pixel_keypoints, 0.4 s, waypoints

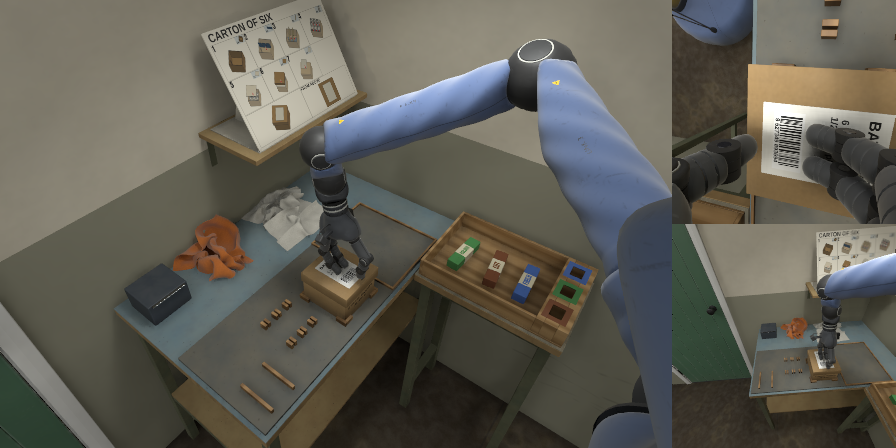R 34 113 1154, 19 82 54, -76 -23 60, 40, tips 0 -35 177, 15 28 176, -15 28 176. Base. Camera 988, 0 -75 -67

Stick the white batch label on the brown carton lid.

R490500524508561520488550525t500500500i500511503m500512503 B500500500
